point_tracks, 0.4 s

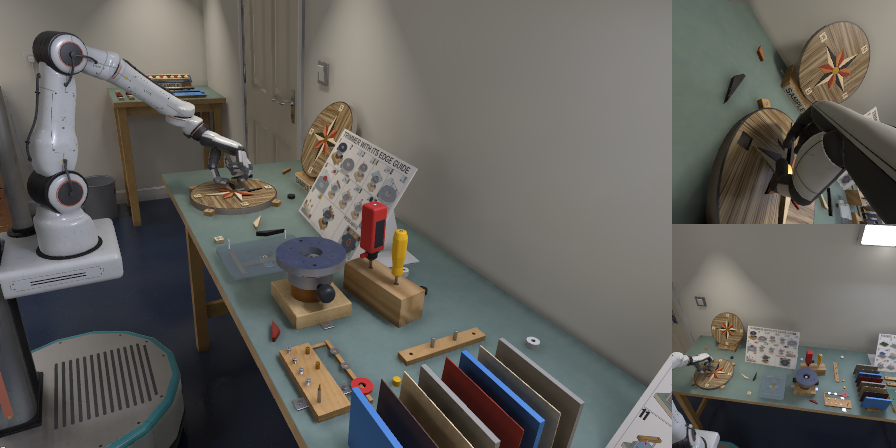R -353 -137 1675, 16 98 7, 94 -18 30, 11, tips 24 44 155, 25 90 157, 9 62 106, -14 57 93, -30 55 85. Base. Camera 1434, 4 -91 -41
0: (226.8, 148.9, 1.667)
1: (228.6, 184.1, 1.671)
2: (237.5, 182.7, 1.680)
3: (0.024, 0.044, 0.155)
4: (0.025, 0.090, 0.157)
5: (0.009, 0.062, 0.106)
6: (-0.014, 0.057, 0.093)
7: (-0.030, 0.055, 0.085)
base: (0.000, 0.000, 0.000)

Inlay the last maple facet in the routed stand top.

0: (227.1, 146.3, 1.656)
1: (229.0, 181.7, 1.662)
2: (237.8, 180.4, 1.671)
3: (0.025, 0.044, 0.155)
4: (0.024, 0.090, 0.157)
7: (-0.030, 0.056, 0.085)
